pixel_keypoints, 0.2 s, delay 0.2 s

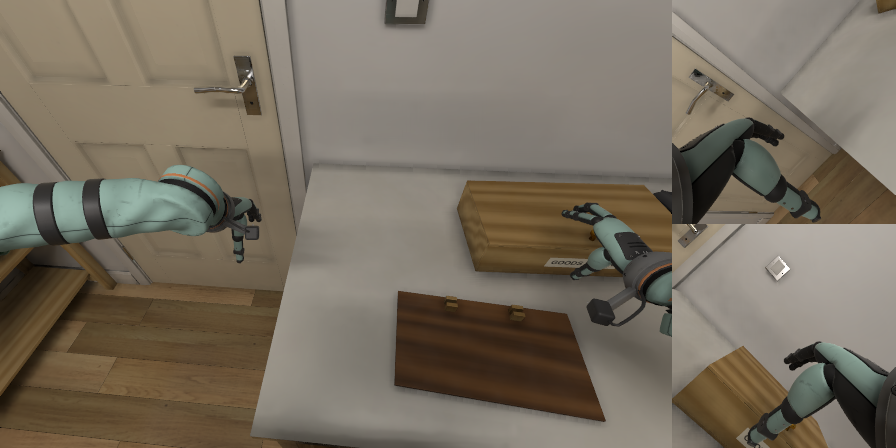R 380 31 502, 4 17 98, 4 -99 17, 81, tips 12 -11 103, 17 89 104, 3 89 106. L -165 23 589, 1 69 73, -10 72 -68, 81, tips 12 11 103, 18 -89 104, 3 -90 105. Base. Head 5 38. Camera 566, -1 -69 -73

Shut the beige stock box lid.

R820493423750574427739477447t500501500i500500500m500499500 L396443500404549500419489500t500500501i500500500m500500500 B500500500
